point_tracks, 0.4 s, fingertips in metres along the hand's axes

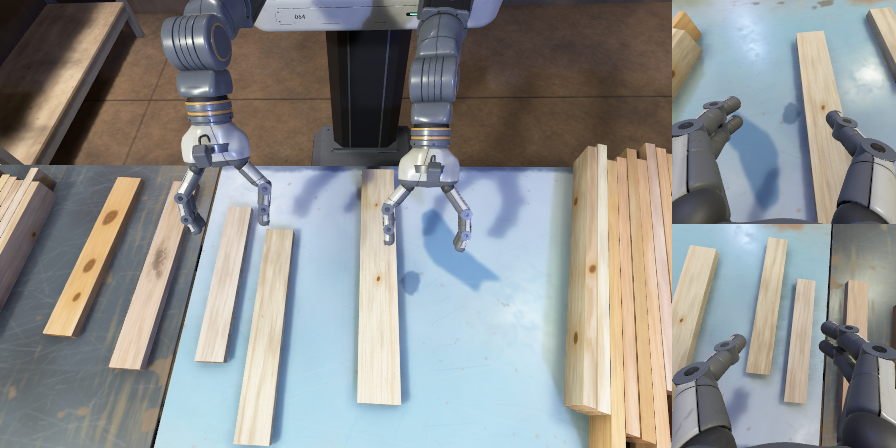R -166 -7 556, 4 91 41, -99 8 -9, 83, tips 0 -52 146, 12 48 146, -12 48 146. L 146 24 590, 0 97 25, -98 -5 19, 95, tips 0 57 146, 12 -55 147, -12 -55 146. Camera 637, -5 -48 -87
0: (214.6, 140.7, 0.506)
1: (261.9, 215.5, 0.560)
2: (194.4, 221.0, 0.551)
3 thumb: (0.000, -0.052, 0.146)
4 index: (0.012, 0.048, 0.146)
5 middle: (-0.012, 0.048, 0.146)
10: (427.8, 164.0, 0.560)
11: (388.1, 235.5, 0.601)
12: (459.6, 239.3, 0.579)
13 thumb: (0.000, 0.057, 0.146)
14 index: (0.012, -0.055, 0.147)
15 middle: (-0.012, -0.055, 0.146)

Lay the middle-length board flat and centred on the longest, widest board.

0: (243.6, 207.6, 0.533)
1: (283.2, 278.2, 0.574)
2: (218.2, 282.3, 0.565)
3 thumb: (0.000, -0.050, 0.146)
4 index: (0.012, 0.049, 0.146)
5 middle: (-0.012, 0.049, 0.146)
10: (489.0, 142.9, 0.547)
11: (444.1, 217.7, 0.587)
12: (520.1, 220.7, 0.565)
14 index: (0.012, -0.056, 0.147)
15 middle: (-0.012, -0.056, 0.147)
